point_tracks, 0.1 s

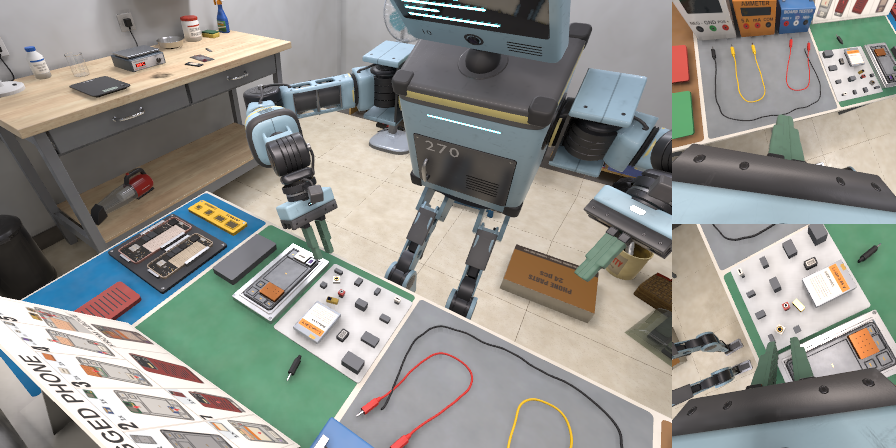R -28 55 766, 31 91 27, -75 41 -51, 19. L 378 72 554, -55 80 24, -50 -55 67, 0. Base. Camera 1452, 0 -77 -64
0: (302.4, 195.9, 0.733)
1: (328.8, 245.3, 0.776)
2: (314.4, 253.6, 0.756)
10: (645.4, 206.4, 0.525)
11: (579.0, 266.5, 0.561)
12: (591.7, 274.9, 0.548)
base: (0.000, 0.000, 0.000)

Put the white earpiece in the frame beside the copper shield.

0: (313.8, 197.5, 0.730)
1: (338.2, 249.0, 0.768)
2: (320.3, 256.8, 0.750)
10: (645.4, 206.8, 0.525)
11: (579.0, 266.9, 0.561)
12: (591.7, 275.3, 0.548)
